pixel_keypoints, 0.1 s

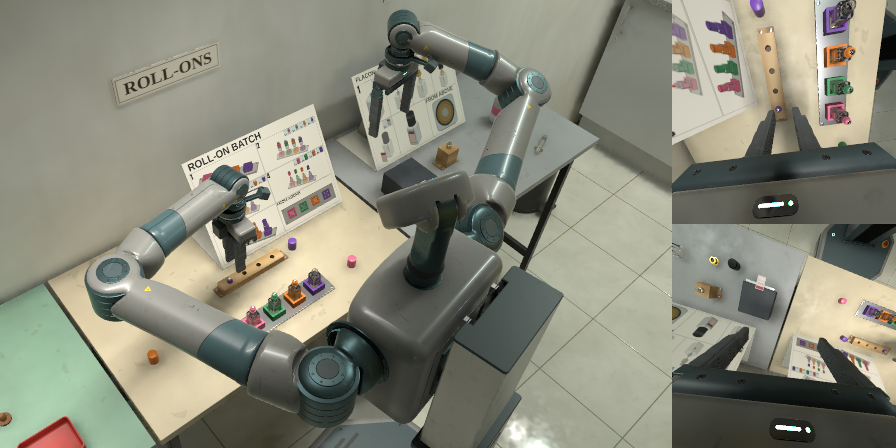R 139 -271 1678, -6 68 73, -63 54 -56, 128. L -247 93 1593, -6 69 72, 66 57 -49, 32. Base. Camera 2137, 6 -69 -72

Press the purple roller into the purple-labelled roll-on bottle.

R558285500 L390518518398576518387557517 B500500500
